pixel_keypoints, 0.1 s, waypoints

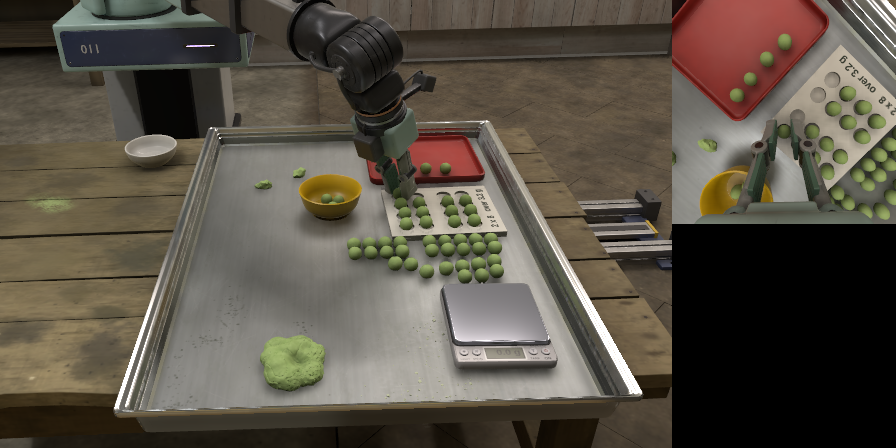R 93 -57 959, 26 65 72, 75 34 -57, 17. Camera 494, -2 -85 -53

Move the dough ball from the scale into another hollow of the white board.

R546347500551433502573447499
